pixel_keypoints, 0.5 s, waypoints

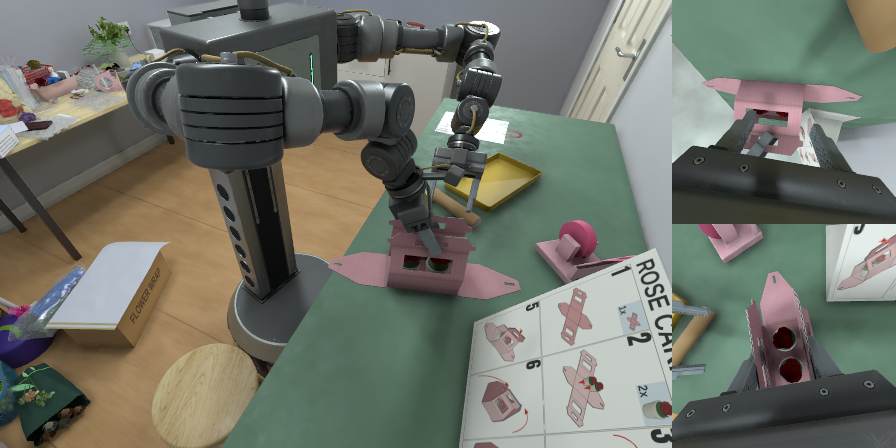R 192 24 659, 50 69 52, -16 67 -73, 58. L 255 -47 754, -27 96 -12, 92 21 -33, 75. Base. Camera 585, -2 -74 -67

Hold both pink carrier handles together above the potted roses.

R572449501595503489597532514 L664409480659493510622470532 B500500500
